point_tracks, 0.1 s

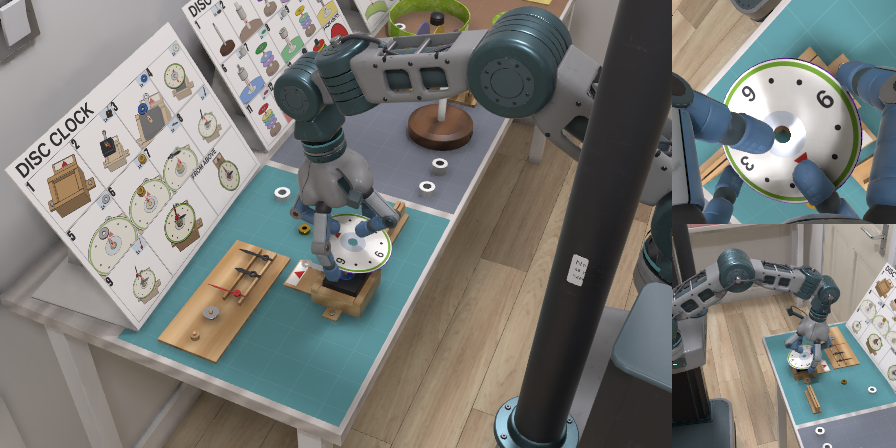R 23 25 1193, 23 78 58, -88 -9 46, 26, tips 0 -22 127, 67 0 158, 0 23 127, -67 0 158. Base. Camera 920, -1 -73 -68
0: (331.9, 173.8, 1.123)
1: (364.2, 241.2, 1.182)
2: (336.7, 238.2, 1.203)
3: (0.000, -0.022, 0.127)
4: (0.067, 0.000, 0.158)
5: (0.000, 0.023, 0.127)
6: (-0.067, 0.000, 0.158)
base: (0.000, 0.000, 0.000)

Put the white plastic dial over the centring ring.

0: (315.9, 186.8, 1.129)
1: (358.5, 251.9, 1.178)
2: (332.2, 252.1, 1.203)
4: (0.062, 0.000, 0.158)
6: (-0.061, 0.000, 0.158)
